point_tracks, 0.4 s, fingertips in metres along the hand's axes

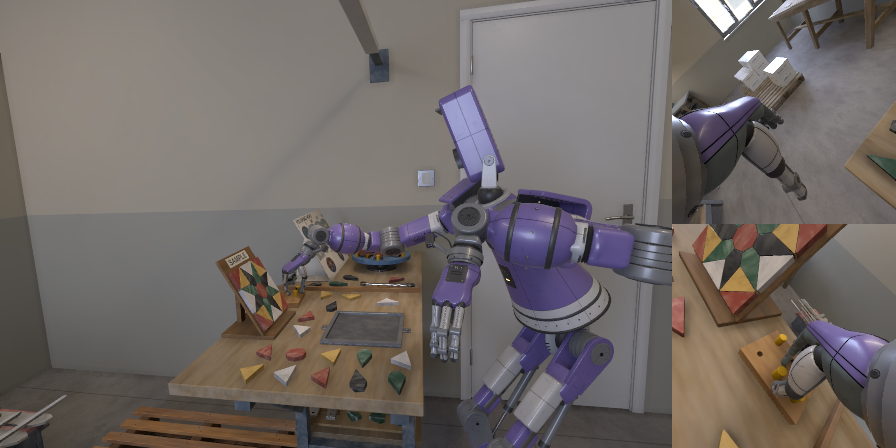R -149 244 1432, 5 99 14, -94 9 -32, 17, tips 15 24 124, 15 69 126, 6 43 74, -10 40 66. L 205 210 719, 5 99 15, 53 -15 84, 96, tips 15 12 123, 21 -106 124, 4 -106 125, -13 -107 122. Base. Camera 480, -5 -99 -15
0: (291.9, 257.8, 1.415)
1: (299.0, 289.2, 1.438)
2: (289.0, 290.8, 1.426)
3 thumb: (0.015, 0.024, 0.124)
4 index: (0.015, 0.069, 0.126)
5 middle: (0.006, 0.043, 0.074)
6 ring: (-0.010, 0.040, 0.066)
10: (446.4, 274.1, 0.702)
11: (455.7, 326.0, 0.768)
12: (437.1, 351.2, 0.671)
13 thumb: (0.015, 0.012, 0.123)
14 index: (0.021, -0.106, 0.124)
15 middle: (0.004, -0.106, 0.125)
16 ring: (-0.013, -0.107, 0.122)
base: (0.000, 0.000, 0.000)

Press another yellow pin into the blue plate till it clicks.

0: (292.2, 257.9, 1.413)
1: (299.3, 289.5, 1.436)
2: (289.2, 290.9, 1.424)
3 thumb: (0.016, 0.024, 0.124)
4 index: (0.015, 0.070, 0.125)
5 middle: (0.006, 0.044, 0.074)
6 ring: (-0.010, 0.040, 0.065)
10: (446.5, 273.9, 0.702)
11: (455.8, 325.8, 0.768)
12: (437.2, 351.0, 0.671)
